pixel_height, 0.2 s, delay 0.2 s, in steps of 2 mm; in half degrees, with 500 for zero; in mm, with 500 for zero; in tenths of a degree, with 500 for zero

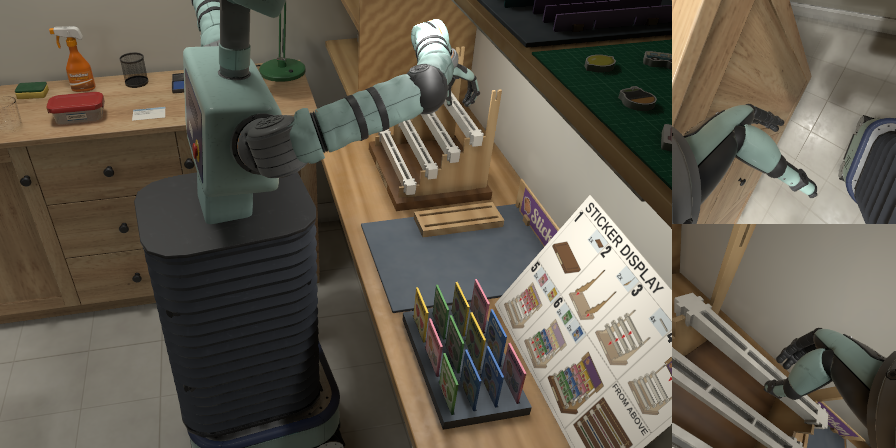R 299 772 1477, -3 100 4, 98 2 18, 29, tips 13 19 105, 17 60 106, 3 60 106. L -324 1093 1700, -6 82 -57, -9 -58 -81, 81, tips 13 10 103, 18 -89 104, 3 -90 105. Base. Camera 1844, 0 62 79, 100 1 0

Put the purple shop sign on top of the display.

R456111544517500502500t500500500i500500500m500500500 L232162376500500500500 B500500500
